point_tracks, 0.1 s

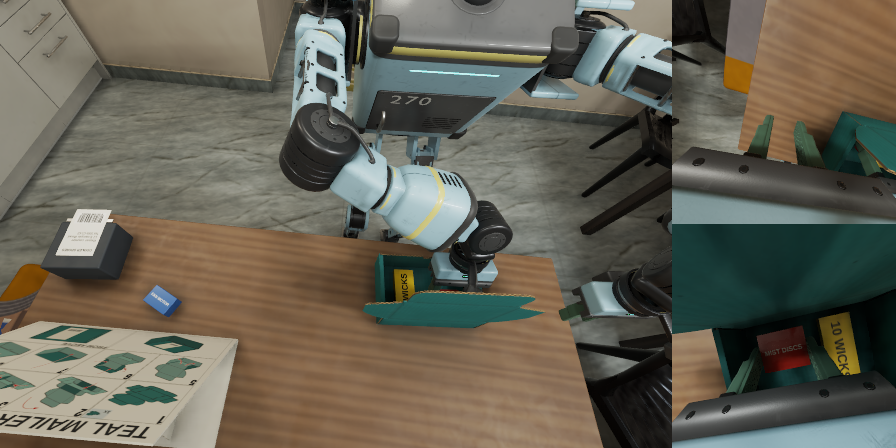R 238 161 658, -6 75 66, -100 -5 -3, 59. L 455 171 577, -3 49 87, -100 -3 -2, 30. Base. Camera 1497, 4 -48 -87
0: (464.7, 260.9, 0.578)
1: (463.9, 298.9, 0.659)
2: (427.7, 297.2, 0.657)
10: (631.9, 295.5, 0.473)
11: (563.1, 313.2, 0.577)
12: (589.1, 313.9, 0.578)
base: (0.000, 0.000, 0.000)

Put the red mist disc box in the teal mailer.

0: (458.8, 265.8, 0.602)
1: (458.0, 301.9, 0.683)
2: (424.6, 300.4, 0.681)
10: (632.0, 295.3, 0.473)
11: (563.1, 313.0, 0.577)
12: (589.1, 313.7, 0.578)
